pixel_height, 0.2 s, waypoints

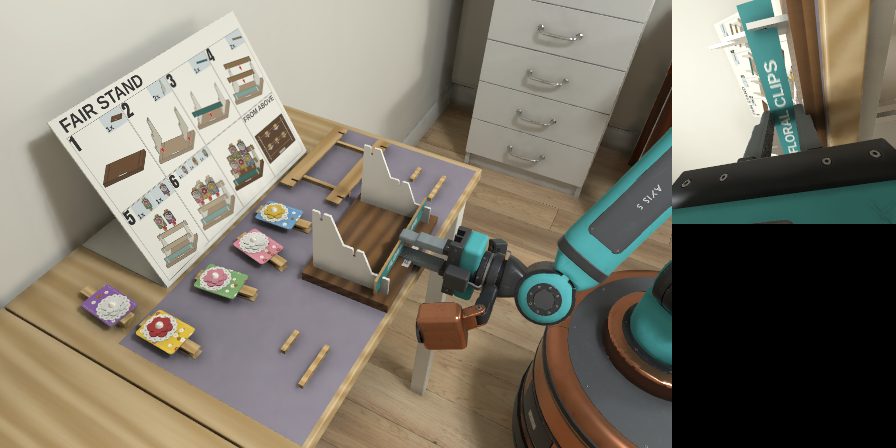R 118 678 666, -89 0 45, 0 100 0, 27. Base. Camera 720, 0 69 73, 100 0 0

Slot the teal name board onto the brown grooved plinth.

R406243042500500500473 B500500500
